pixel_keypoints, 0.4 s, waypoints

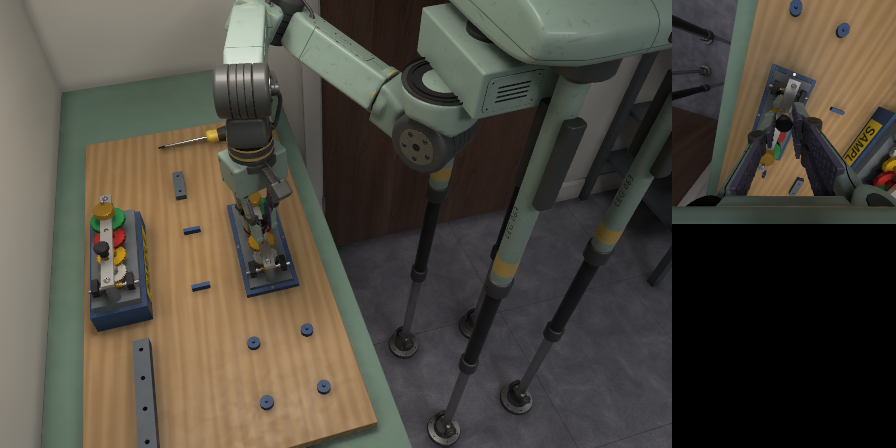R -118 -3 887, -1 67 74, -81 44 -40, 20. Base. Camera 791, 1 -67 -74

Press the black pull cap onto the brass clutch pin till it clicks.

R418418508434494505417507510 B500500500
